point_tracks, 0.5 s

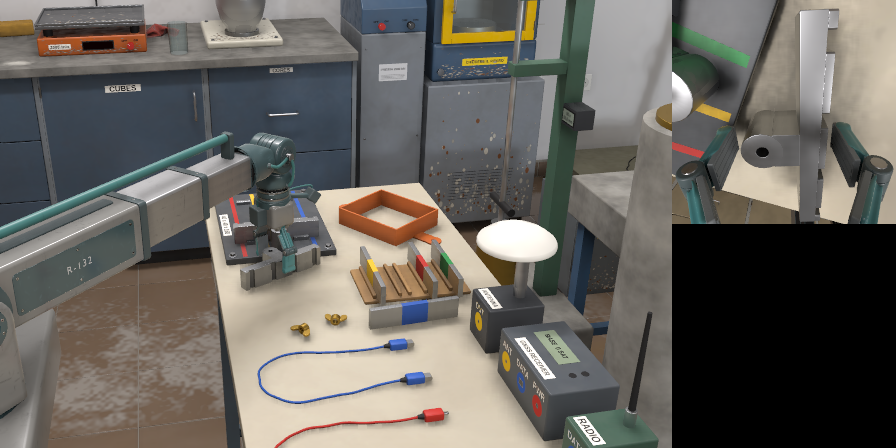R -122 72 1673, 0 90 43, 62 34 -71, 80. Base. Camera 804, 0 -90 -43
0: (272.5, 204.4, 1.622)
1: (260.4, 250.1, 1.709)
2: (288.7, 268.5, 1.638)
base: (0.000, 0.000, 0.000)

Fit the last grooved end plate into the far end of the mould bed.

0: (272.4, 204.9, 1.622)
1: (266.0, 254.2, 1.694)
2: (282.7, 264.9, 1.653)
